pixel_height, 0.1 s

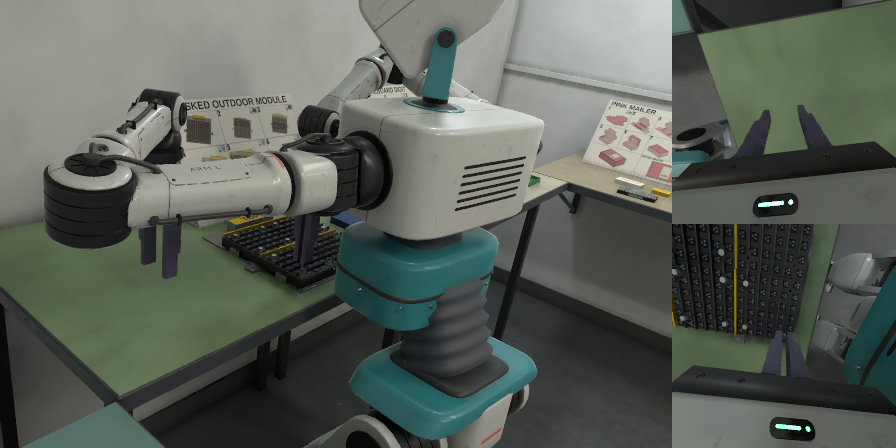R -2 483 1008, 0 100 0, 76 0 -64, 8. L -241 460 860, 0 100 0, -77 0 64, 50. Base. Camera 551, 5 38 92, 99 -13 0

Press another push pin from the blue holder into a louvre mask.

R302255064500500500492 L158262091500500500500 B500500500
